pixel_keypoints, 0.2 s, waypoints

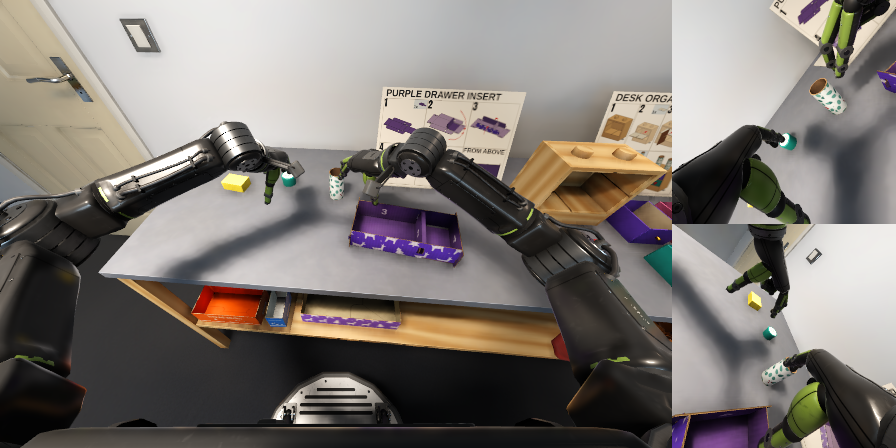R 59 -95 588, -2 44 90, -70 -65 30, 96, tips 15 -12 123, 24 105 124, 6 106 125, -10 40 66, -21 39 60. L -158 -108 604, -16 52 84, -28 79 -54, 96, tips 15 12 123, 24 -106 124, 6 -106 125, -10 -40 66, -21 -39 60. Base. Head 0 48. Camera 498, 0 -67 -74

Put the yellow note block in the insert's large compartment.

R526396500t500500500i500500500m500500500r500500500l501500500 L437386501t500499500i500500500m500500500r500500500l501500500 B512550499
